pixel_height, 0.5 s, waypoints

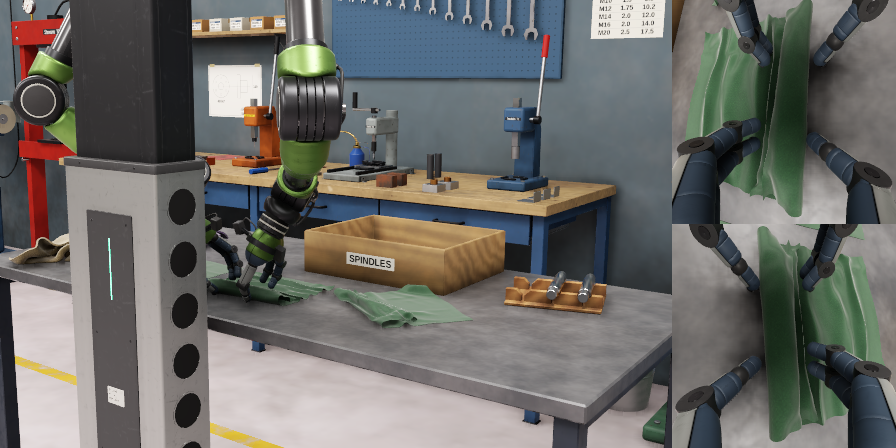R -160 431 1697, -18 86 47, 57 -30 76, 50, tips 0 -34 146, 12 33 146, -12 33 147. L -240 431 1761, 50 86 -3, -57 30 -76, 49, tips 0 33 146, 12 -33 147, -12 -33 147. Base. Camera 458, 0 17 99, 100 0 0

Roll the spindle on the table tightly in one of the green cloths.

R258285029504500496450t500536488i500471493m500470492 L224277030505500496451t500464487i500530492m500530492 B500500500
